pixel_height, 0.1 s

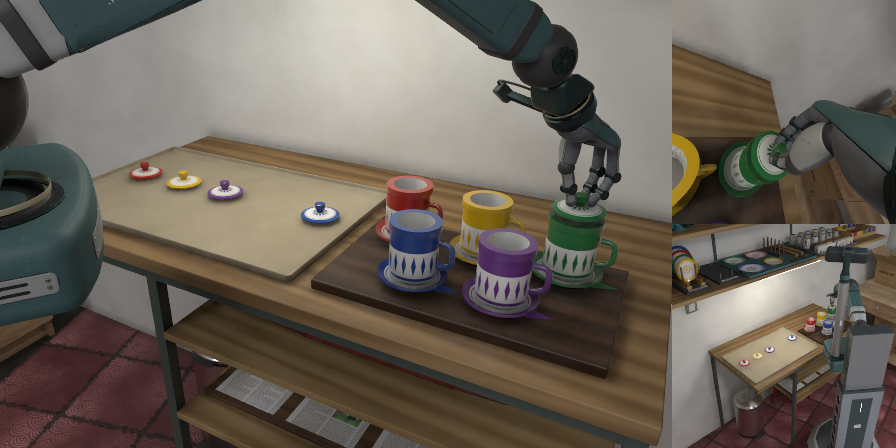R 355 328 766, 0 100 0, 94 0 33, 12, tips 15 33 124, 21 60 125, 4 60 125. Base. Camera 484, 0 44 90, 100 0 0

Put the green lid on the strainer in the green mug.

R578199148500500500488t500512497i500493498m500496498
